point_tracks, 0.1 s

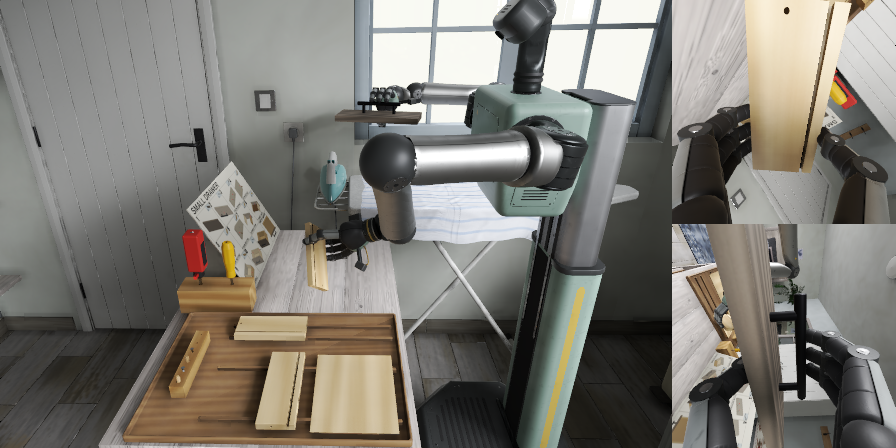R 137 -360 1434, -30 42 -86, -3 -90 -44, 47, tips 0 -34 144, 23 31 146, 0 31 146, -23 31 146. L -46 57 1207, -85 26 45, -52 -30 -80, 68, tips 0 45 144, 23 -41 146, 0 -41 146, -23 -41 146. Base. Camera 725, -2 -91 -42
0: (386.5, 101.3, 1.537)
1: (378.5, 119.4, 1.449)
2: (378.8, 97.8, 1.420)
3: (0.000, -0.034, 0.144)
4: (0.023, 0.031, 0.146)
5: (0.000, 0.031, 0.146)
6: (-0.023, 0.031, 0.146)
10: (357.2, 233.1, 1.153)
11: (308.1, 240.0, 1.171)
12: (326.4, 248.8, 1.242)
13: (0.000, 0.045, 0.144)
14: (0.023, -0.041, 0.146)
15: (0.000, -0.041, 0.146)
16: (-0.023, -0.041, 0.146)
base: (0.000, 0.000, 0.000)

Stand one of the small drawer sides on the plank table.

0: (386.7, 101.0, 1.534)
1: (378.7, 116.8, 1.443)
2: (379.0, 99.9, 1.420)
3: (0.000, 0.002, 0.131)
4: (0.023, 0.011, 0.141)
5: (0.000, 0.010, 0.141)
6: (-0.023, 0.010, 0.141)
10: (355.8, 234.3, 1.156)
11: (308.1, 240.9, 1.178)
12: (322.5, 246.5, 1.240)
13: (0.000, 0.005, 0.134)
14: (0.023, -0.018, 0.142)
15: (0.000, -0.018, 0.142)
16: (-0.023, -0.018, 0.142)
